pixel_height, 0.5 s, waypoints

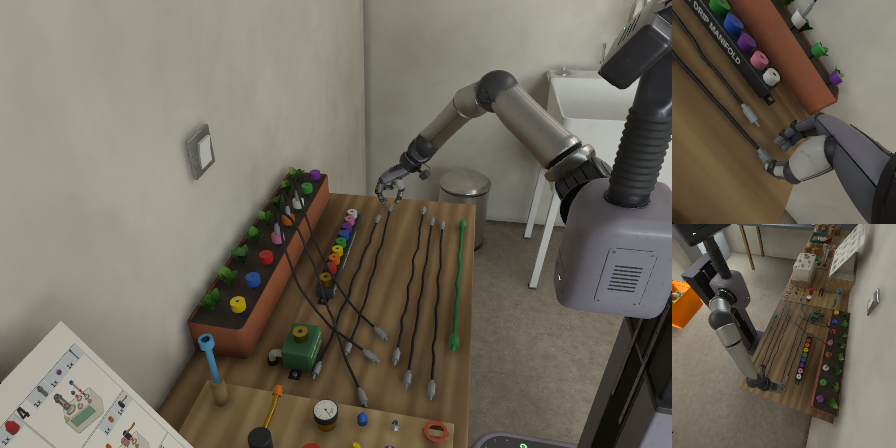R 121 771 1268, 0 100 -1, -99 0 16, 22, tips 13 22 105, 20 56 105, 5 56 105, -8 34 55. Base. Camera 808, -3 56 83, 100 5 0

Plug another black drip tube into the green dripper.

R389206015500498500501t500499500m500500500r500500499 B500500500
